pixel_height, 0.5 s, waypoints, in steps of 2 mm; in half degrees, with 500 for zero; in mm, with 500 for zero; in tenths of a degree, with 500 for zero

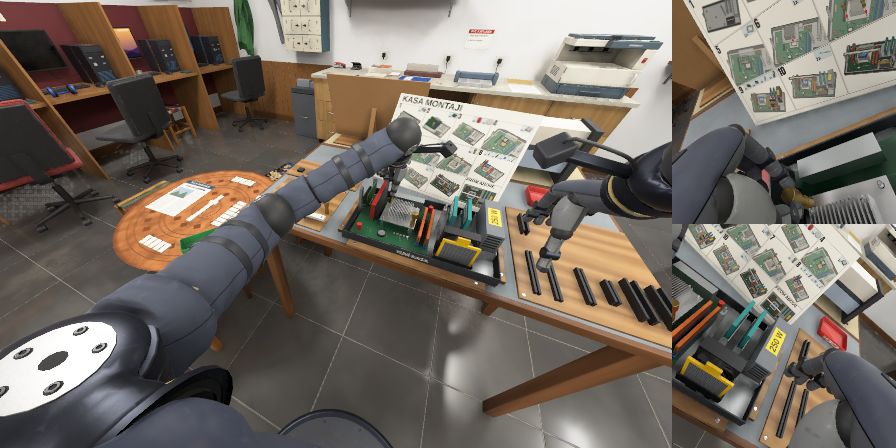R 332 267 255, 0 100 0, 44 0 90, 96, tips 15 -12 123, 21 106 124, 4 106 125, -13 107 122, -28 104 102. L 167 373 553, 0 100 1, -17 1 -98, 4, tips 15 -33 125, 17 -58 126, 6 -45 69, -10 -41 62, -21 -40 56. Base. Camera 1263, 0 68 73, 100 0 0

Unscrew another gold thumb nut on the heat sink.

R536237498500500500500t500500500 L392189445500501500507t497505499i501495500m500500499r500500500l500500500 B500500500
